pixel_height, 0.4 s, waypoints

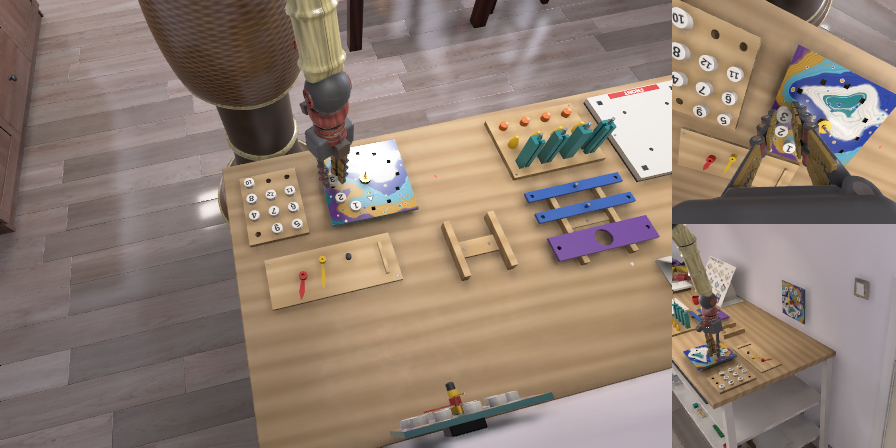R -30 813 532, 0 100 0, 79 0 62, 23. Base. Camera 884, -2 89 45, 100 3 0

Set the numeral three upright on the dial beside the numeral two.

R331178063500499499490 B500500500
